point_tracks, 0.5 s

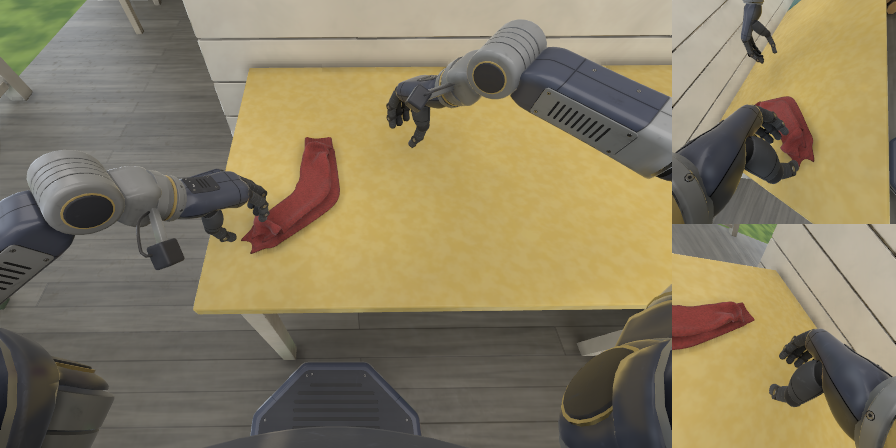R 133 -182 601, -3 48 88, -49 -77 41, 43, tips 15 18 125, 21 76 125, 4 76 126, -12 77 121, -28 78 109. L -154 1 522, 9 46 88, -74 62 -25, 44, tips 15 -17 124, 21 -76 125, 4 -76 125, -13 -77 122, -27 -79 109. Base. Head 0 58. Camera 1312, 0 -53 -85
0: (419.8, 74.5, 0.496)
1: (412.8, 140.8, 0.588)
2: (394.0, 119.8, 0.614)
3: (0.015, 0.018, 0.125)
4: (0.021, 0.076, 0.125)
5: (0.004, 0.076, 0.126)
6: (-0.012, 0.077, 0.121)
7: (-0.028, 0.078, 0.109)
10: (213.5, 183.4, 0.416)
11: (228.8, 235.8, 0.514)
12: (259.6, 212.3, 0.530)
13: (0.015, -0.017, 0.124)
14: (0.021, -0.076, 0.125)
15: (0.004, -0.076, 0.125)
16: (-0.013, -0.077, 0.122)
17: (-0.027, -0.079, 0.109)
base: (0.000, 0.000, 0.000)
head: (0.000, 1.012)

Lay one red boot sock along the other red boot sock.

0: (464.6, 80.6, 0.480)
1: (451.0, 147.0, 0.574)
2: (426.5, 126.7, 0.596)
10: (210.6, 184.2, 0.413)
11: (227.7, 236.1, 0.512)
12: (258.5, 212.2, 0.527)
13: (0.015, -0.018, 0.124)
16: (-0.013, -0.076, 0.122)
head: (-0.002, 1.011)
